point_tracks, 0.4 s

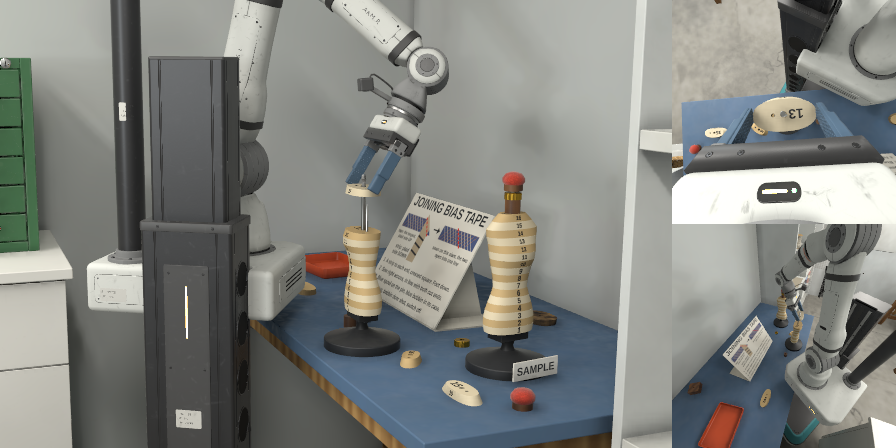R 49 -72 1659, -50 87 -5, -36 -16 92, 89. Base. Camera 495, 1 -99 -17
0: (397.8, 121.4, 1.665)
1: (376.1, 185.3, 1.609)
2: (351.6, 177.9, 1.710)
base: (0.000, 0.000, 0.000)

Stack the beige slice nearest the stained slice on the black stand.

0: (397.6, 129.8, 1.667)
1: (374.8, 193.5, 1.616)
2: (352.5, 186.4, 1.707)
